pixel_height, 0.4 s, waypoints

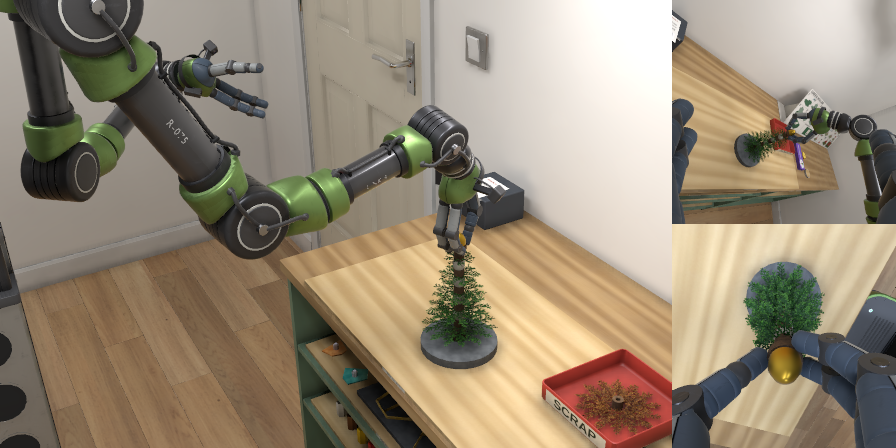R 166 776 1346, 0 100 0, -62 0 -78, 18, tips 0 -19 145, 12 14 146, -12 17 147. L -185 578 1624, 96 22 -15, 8 -77 -63, 126, tips 0 75 145, 12 -74 147, -12 -74 147. Base. Camera 1005, -3 48 88, 100 6 0

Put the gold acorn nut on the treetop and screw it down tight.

R458240230499431500507t500497500i500504500m500504500 L257088427 B500500500
